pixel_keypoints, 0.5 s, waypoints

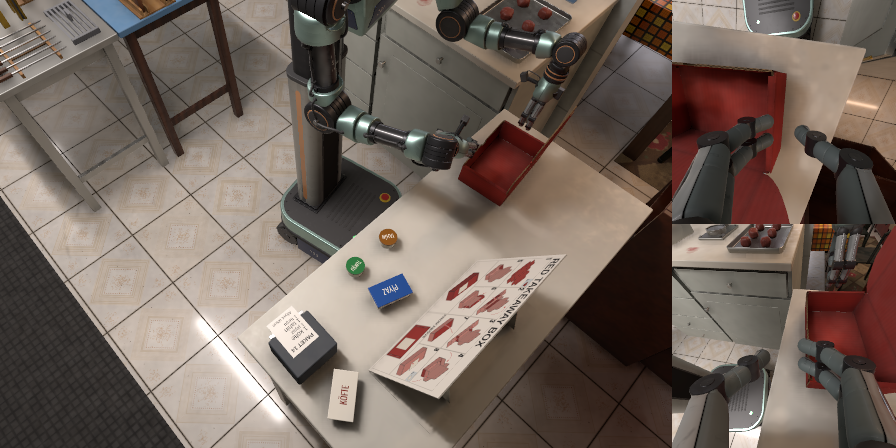R 336 -229 1326, 42 -26 87, 83 50 -25, 30, tips 0 -24 145, 12 23 146, -12 23 146. L 569 -305 1436, -15 62 77, 62 -55 56, 23, tips 0 20 146, 12 -19 146, -12 -19 147. Base. Camera 2024, 1 -49 -87

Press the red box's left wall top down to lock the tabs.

R611383500614369499627379501t500500500i500501500m500500500 L710296500693341501686353498t500500500i500499500m500500500 B500501500
